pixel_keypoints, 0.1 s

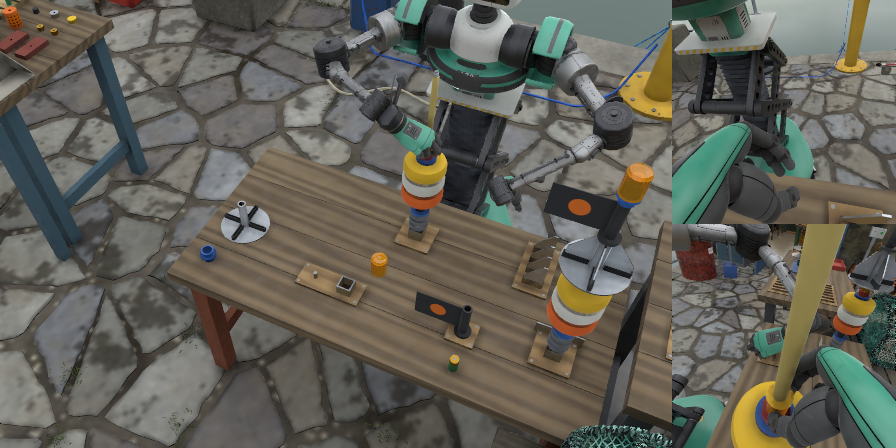R 243 -205 1687, 27 30 92, 83 40 -38, 20, tips 15 29 124, 24 65 125, 7 64 125, -10 40 63, -21 39 57. L 520 -59 1808, 48 56 68, 5 75 -66, 18, tips 15 -30 124, 23 -63 125, 6 -64 125, -10 -40 66, -21 -39 60. Base. Camera 1523, -2 -65 -76

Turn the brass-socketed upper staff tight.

R578352504585382500592387501t502525490i498486496m499487494r500500497l501501497 L667430500681477498677459502t500500500i500500500m500500500r500500500l500500500 B500500500
